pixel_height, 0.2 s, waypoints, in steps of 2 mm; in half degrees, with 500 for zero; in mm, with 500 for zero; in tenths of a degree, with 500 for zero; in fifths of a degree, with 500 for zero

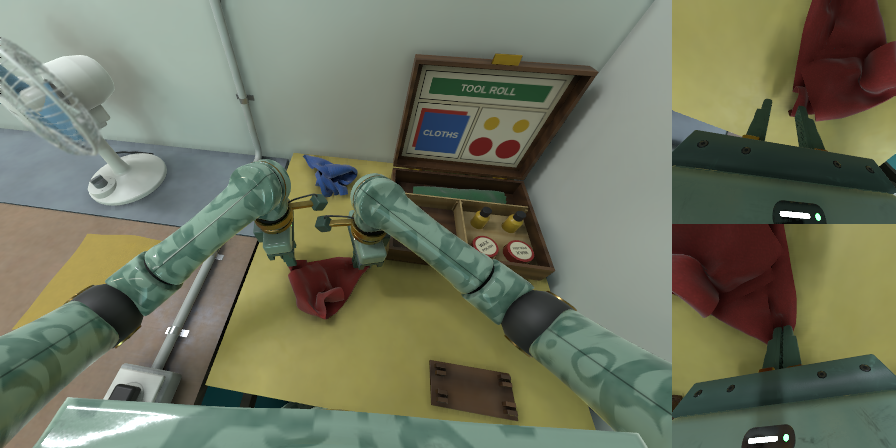R 49 535 280, -9 100 -1, -19 -1 98, 2. L -99 510 287, 9 100 0, 11 -1 -99, 34. Base. Head 3 54. Camera 1329, 0 81 58, 100 0 0

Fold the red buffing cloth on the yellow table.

R357261396500500500499 L292253407 B500500500 E501500
